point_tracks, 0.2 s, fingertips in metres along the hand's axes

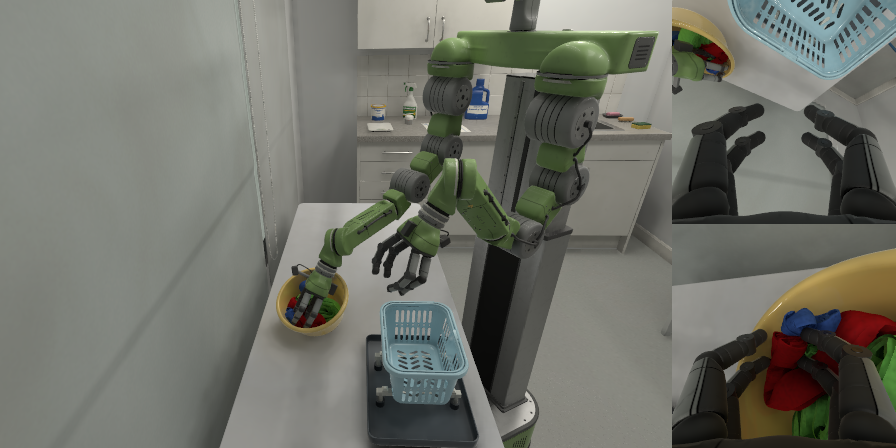R -101 275 1134, -44 89 7, -8 -12 99, 36, tips 18 -26 146, 18 26 147, -18 24 146, -18 -26 147. L 116 118 841, -50 83 26, 42 49 -76, 44, tips 18 30 147, 18 -30 146, -18 -30 146, -18 30 146. Base. Camera 821, -2 -89 -45
0: (318.2, 281.5, 1.126)
1: (299.9, 321.7, 1.106)
2: (300.0, 314.7, 1.162)
3 thumb: (0.018, -0.026, 0.146)
4 index: (0.018, 0.026, 0.147)
5 middle: (-0.018, 0.024, 0.146)
6 ring: (-0.018, -0.026, 0.147)
10: (420.4, 232.3, 0.810)
11: (397.3, 287.4, 0.817)
12: (381.6, 269.4, 0.865)
13 thumb: (0.018, 0.030, 0.147)
14 index: (0.018, -0.030, 0.146)
15 middle: (-0.018, -0.030, 0.146)
16 ring: (-0.018, 0.030, 0.146)
base: (0.000, 0.000, 0.000)

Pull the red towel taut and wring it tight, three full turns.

0: (318.9, 281.0, 1.125)
1: (300.5, 321.2, 1.105)
2: (300.7, 314.1, 1.162)
3 thumb: (0.019, -0.028, 0.147)
4 index: (0.018, 0.026, 0.146)
5 middle: (-0.018, 0.037, 0.148)
6 ring: (-0.018, -0.036, 0.148)
10: (420.1, 232.6, 0.809)
11: (397.0, 287.6, 0.816)
12: (381.4, 269.8, 0.865)
15 middle: (-0.018, -0.031, 0.146)
